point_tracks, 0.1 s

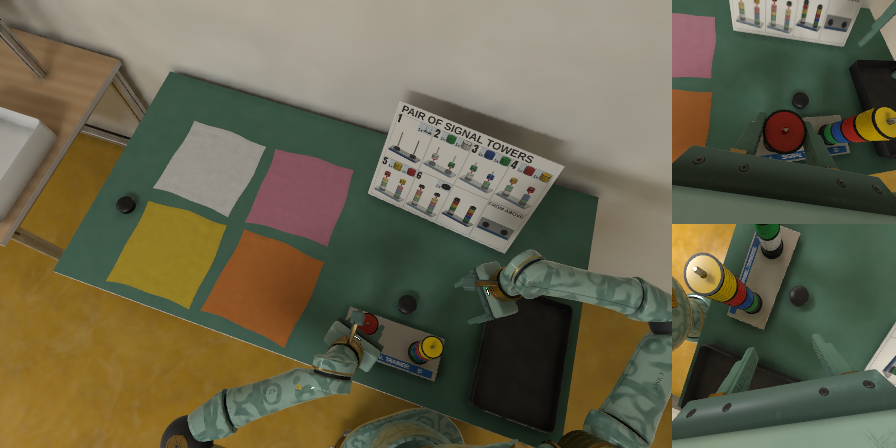R 302 179 1012, -32 40 86, -26 -91 33, 76. L 73 224 998, 39 -25 89, 82 54 -20, 49. Base. Camera 2005, 0 -35 -94
0: (499.9, 286.4, 0.909)
1: (474.1, 321.5, 0.996)
2: (459.0, 281.1, 1.027)
10: (348.4, 348.6, 0.891)
11: (380.3, 330.9, 0.991)
12: (354.8, 312.9, 1.004)
base: (0.000, 0.000, 0.000)

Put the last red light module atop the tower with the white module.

0: (499.9, 286.4, 0.909)
1: (474.1, 321.4, 0.996)
2: (459.1, 281.1, 1.027)
10: (348.8, 349.1, 0.896)
11: (379.4, 330.6, 0.996)
12: (356.1, 314.2, 1.009)
